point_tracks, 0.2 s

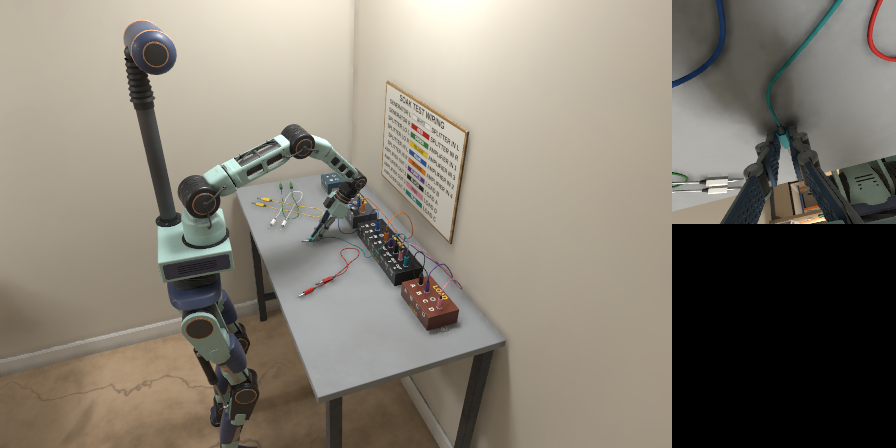R -78 46 1929, -55 78 30, 29 51 -81, 14. Base. Camera 1098, 0 -84 -54
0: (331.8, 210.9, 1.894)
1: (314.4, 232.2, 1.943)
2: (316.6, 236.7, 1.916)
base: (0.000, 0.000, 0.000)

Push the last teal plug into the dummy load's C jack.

0: (332.3, 206.7, 1.879)
1: (315.4, 229.3, 1.925)
2: (316.7, 232.0, 1.908)
